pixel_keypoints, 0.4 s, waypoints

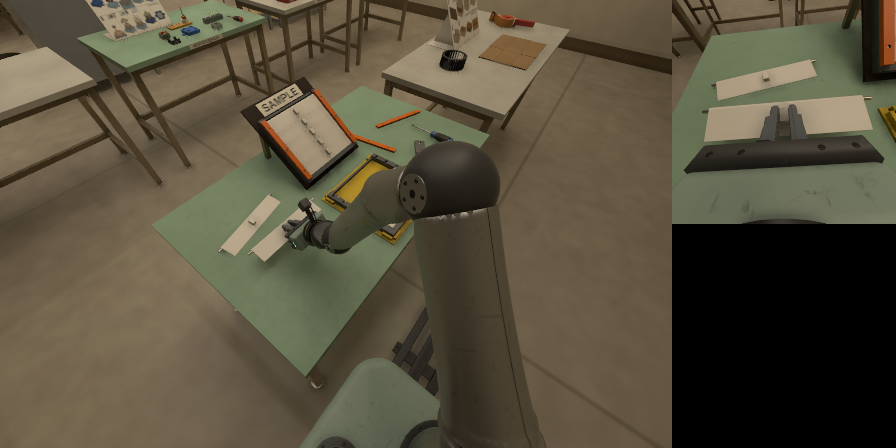R -141 5 791, -66 -13 74, 64 -62 46, 13. Base. Camera 712, 0 -59 -81

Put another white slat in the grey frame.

R476510500449504503454498496 B511500500
